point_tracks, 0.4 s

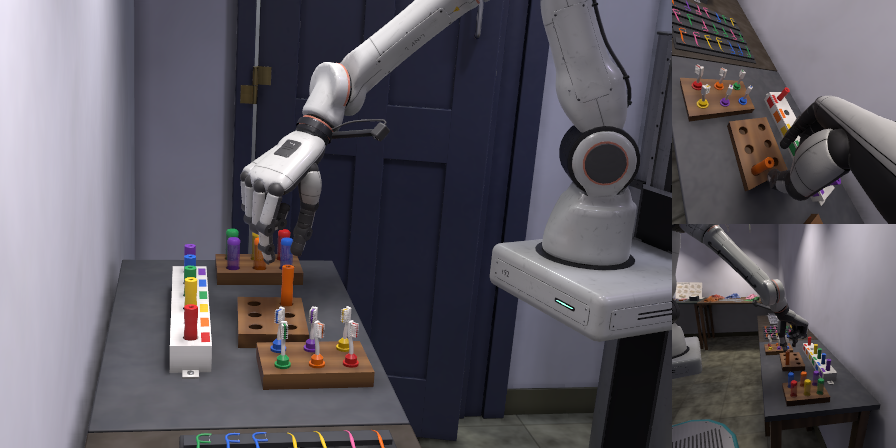R -88 41 1516, -7 96 27, -66 16 -74, 24, tips 21 34 176, 22 99 178, 9 60 104, -14 56 93, -30 55 85. Base. Camera 588, 6 -96 -28
0: (286.8, 177.4, 1.484)
1: (291.6, 245.1, 1.532)
2: (273.2, 249.7, 1.499)
3: (0.021, 0.034, 0.176)
4: (0.022, 0.099, 0.178)
5: (0.009, 0.060, 0.104)
6: (-0.014, 0.056, 0.093)
7: (-0.030, 0.055, 0.085)
base: (0.000, 0.000, 0.000)

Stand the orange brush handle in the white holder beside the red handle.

0: (290.5, 179.5, 1.482)
1: (296.4, 246.9, 1.532)
2: (277.8, 252.1, 1.499)
5: (0.009, 0.062, 0.106)
6: (-0.014, 0.057, 0.094)
